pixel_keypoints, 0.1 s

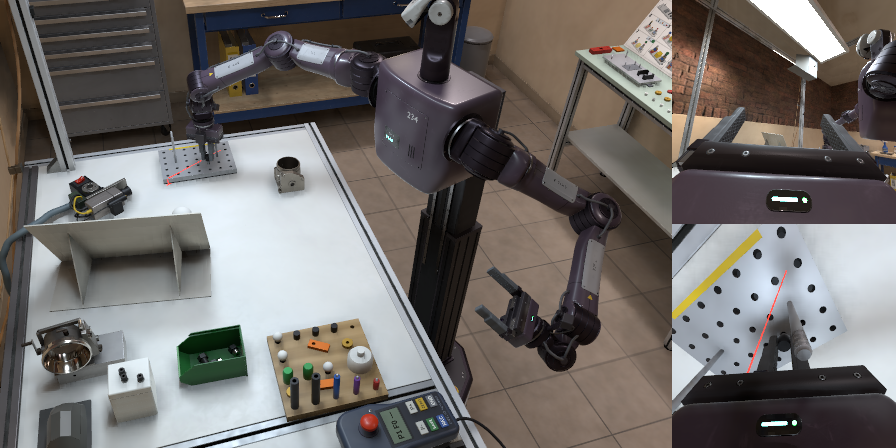R -434 -229 2127, -3 76 65, 98 16 -14, 17. L 321 142 1327, -75 -65 -15, 37 -60 71, 110. Base. Camera 1282, 3 -76 -65

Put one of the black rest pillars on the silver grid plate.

R368354502368399501376400502 L690651500656569500644630500 B500500500
